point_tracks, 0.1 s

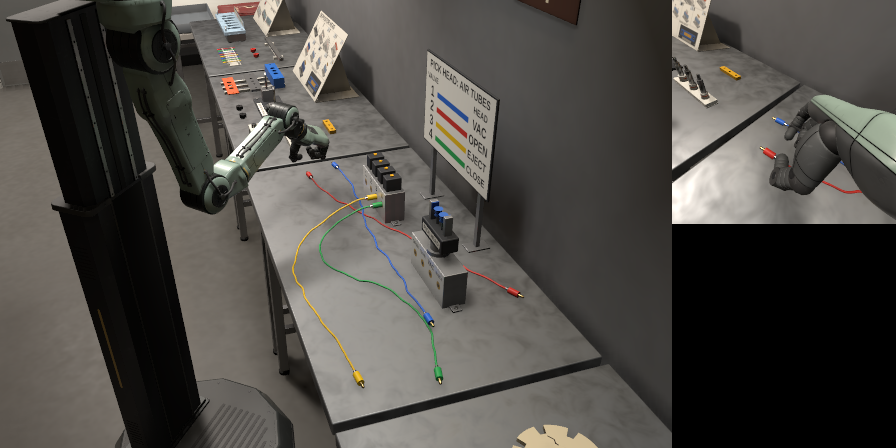R -94 -208 2023, -18 63 76, 83 -31 45, 15, tips 22 32 129, 23 81 130, 8 53 90, -13 48 79. Base. Camera 1862, -4 -85 -53
0: (310.7, 129.0, 1.932)
1: (300.2, 158.5, 2.015)
2: (309.8, 155.5, 2.031)
3: (0.022, 0.032, 0.129)
4: (0.023, 0.081, 0.130)
5: (0.008, 0.053, 0.090)
6: (-0.013, 0.048, 0.079)
base: (0.000, 0.000, 0.000)

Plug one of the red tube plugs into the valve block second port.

0: (310.9, 130.3, 1.936)
1: (300.6, 159.7, 2.019)
2: (310.1, 156.7, 2.035)
3: (0.022, 0.032, 0.128)
